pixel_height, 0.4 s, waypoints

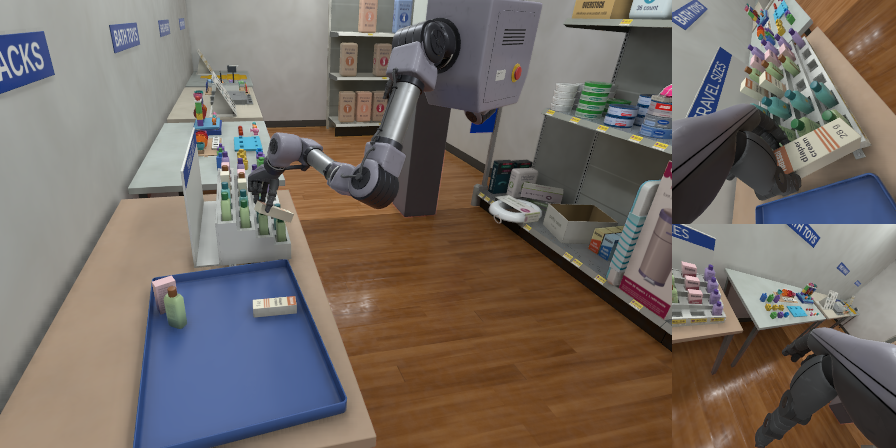R 251 274 1677, 0 100 0, -71 0 71, 96, tips 15 -12 123, 26 105 124, 5 106 125, -16 106 122, -40 102 103. L -207 524 1177, -17 97 -20, 53 -9 -84, 36, tips 15 -19 124, 23 -70 126, 5 -70 126, -12 -42 56, -28 -40 51. Base. Camera 742, 1 44 90, 100 -3 0

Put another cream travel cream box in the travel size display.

R397097468500500500500 L254173292496502547486t501488498i500505499m500507498r500500500l500500500 B500500500
